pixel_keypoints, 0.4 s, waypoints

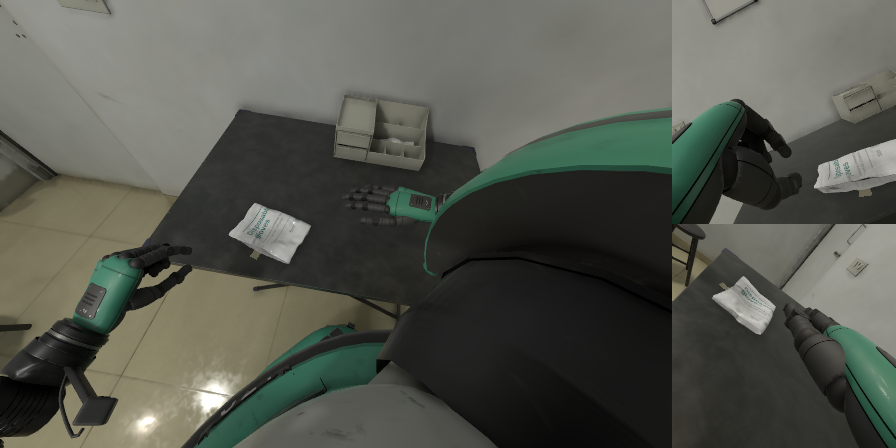R 100 6 528, -42 39 82, -85 -49 -20, 30, tips 55 104 74, 26 143 97, 4 153 102, -18 145 97, -40 123 86. L -269 66 396, 32 -20 93, -14 96 26, 9, tips 15 -30 124, 15 -63 126, 6 -43 74, -10 -40 66, -22 -39 60. Camera 1276, 8 -54 -84

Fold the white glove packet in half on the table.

done
